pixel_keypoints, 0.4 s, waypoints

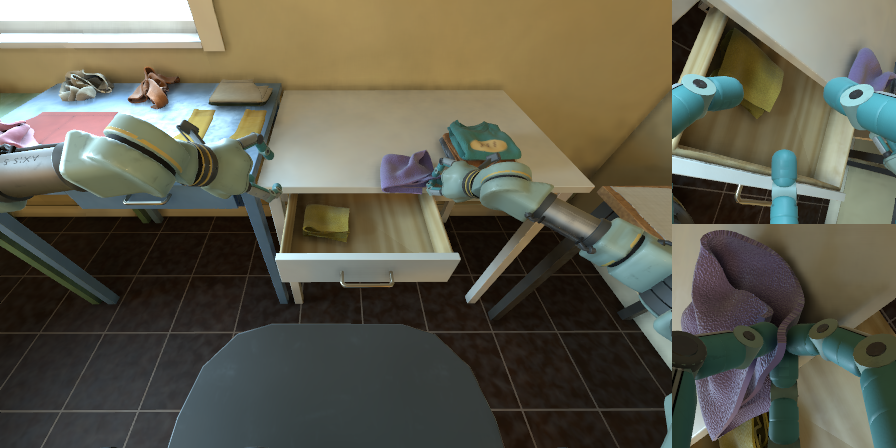R 268 -120 721, -18 -22 96, 13 96 25, 3, tips 0 -11 144, 8 5 143, -7 4 143. L -142 -98 527, 33 -10 94, 27 -94 -20, 56, tips 0 35 147, 31 -18 147, -32 -18 147. Base. Head 0 49. Camera 1293, 0 -66 -75

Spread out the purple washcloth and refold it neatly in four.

R627401449597397459598406457t500507496i491495494m508495495 L382415500431397501423449499t500500500i500500500m500500500 B500500500 E499500
